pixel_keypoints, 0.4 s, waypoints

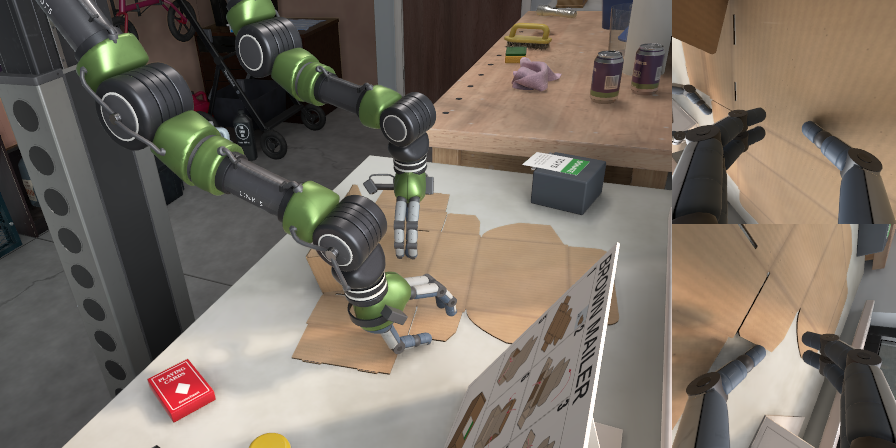R 146 146 885, 73 34 59, 50 -86 -13, 40, tips 0 -29 146, 12 28 147, -12 28 147. L 131 46 1070, -3 100 -3, 23 3 97, 39, tips 0 29 145, 12 -28 146, -12 -28 146. Base. Camera 607, -8 -87 -49

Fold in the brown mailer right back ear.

R540617494583673496606621495t500500500i500499499m500499500 L572448509571545519566546495t500526502i500500500m500500500 B500500500
